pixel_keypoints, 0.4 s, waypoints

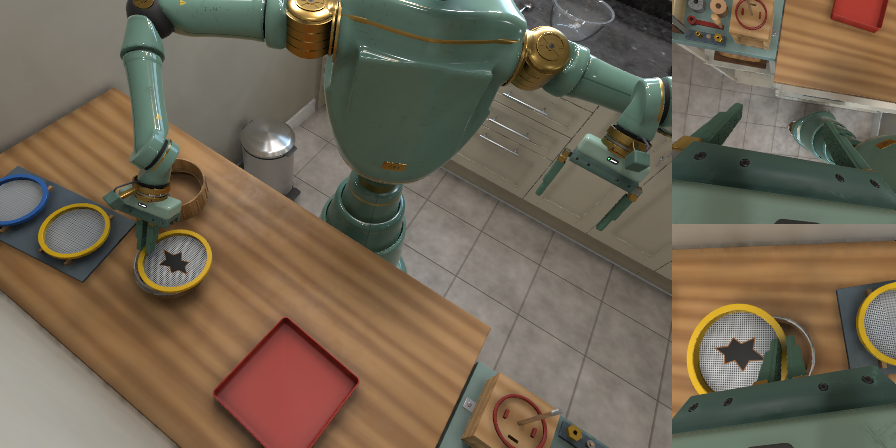R -400 45 869, -28 85 44, -93 -35 8, 9. L 440 -34 768, -34 76 56, -79 -55 27, 110. Base. Camera 891, 12 -54 -83

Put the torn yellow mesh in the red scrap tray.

R357522440355601443345596442 L779390500701445500766501500 B500500500
